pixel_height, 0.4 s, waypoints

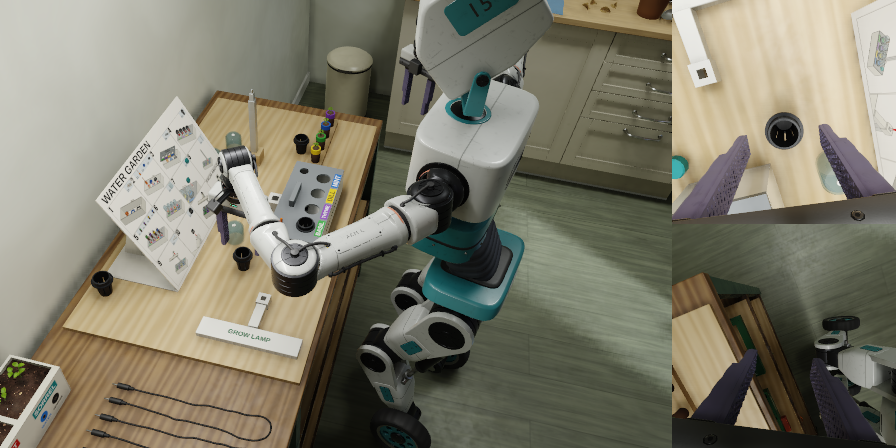R 294 958 1458, 0 100 1, 73 0 -68, 60. L -165 1049 953, 0 100 0, -94 0 34, 78. Base. Camera 1148, 4 71 70, 100 -6 0

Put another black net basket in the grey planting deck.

R414104190500500499500 L241250070500500500500 B500500500
